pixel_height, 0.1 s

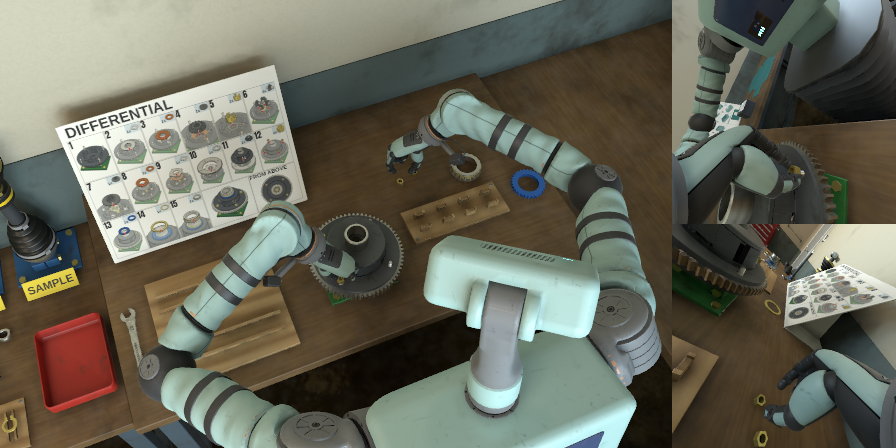R 126 1135 830, 0 100 0, -100 0 4, 14, tips 12 21 104, 13 57 106, 5 37 62. L -5 1076 544, 5 98 20, -97 0 23, 3, tips 14 -29 105, 13 -50 106, 5 -37 56. Base. Camera 1180, -1 85 52, 100 1 0

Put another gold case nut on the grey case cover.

R401169045500500500501t500500501i500501500m500500500 L340277100500500500498t501495499i501506498m500500500 B500500500
